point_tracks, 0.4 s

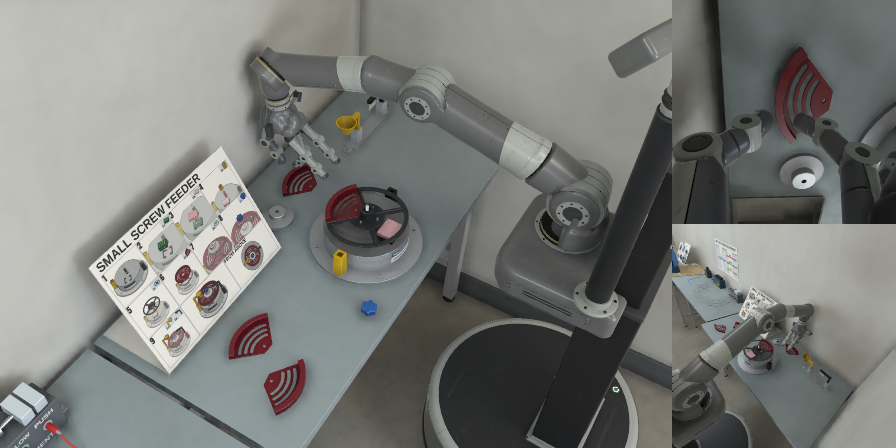R -124 -170 1979, 9 70 70, 88 27 -39, 19, tips 0 -23 176, 30 125 157, 0 20 178, -30 123 159. Base. Camera 1415, 0 -68 -74
0: (280.9, 121.2, 1.895)
1: (281.0, 156.2, 1.987)
2: (293.9, 159.8, 1.972)
3: (0.000, -0.023, 0.176)
4: (0.030, 0.125, 0.157)
5: (0.000, 0.020, 0.178)
6: (-0.030, 0.123, 0.159)
base: (0.000, 0.000, 0.000)

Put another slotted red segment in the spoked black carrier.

0: (281.9, 134.0, 1.928)
1: (281.9, 168.0, 2.020)
2: (294.4, 171.8, 2.004)
4: (0.030, 0.124, 0.157)
5: (0.000, 0.019, 0.178)
6: (-0.030, 0.125, 0.156)
